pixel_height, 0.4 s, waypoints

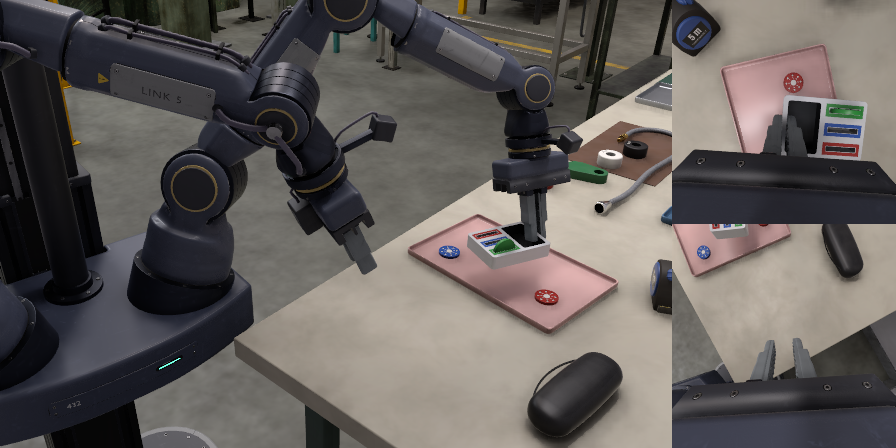R 30 451 699, 37 91 16, 38 0 -92, 22. L 313 555 927, 13 94 -32, -93 0 -37, 5. Camera 638, 0 50 86, 100 0 0

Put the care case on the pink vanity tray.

R360255187500501500500 L544237059500500499495
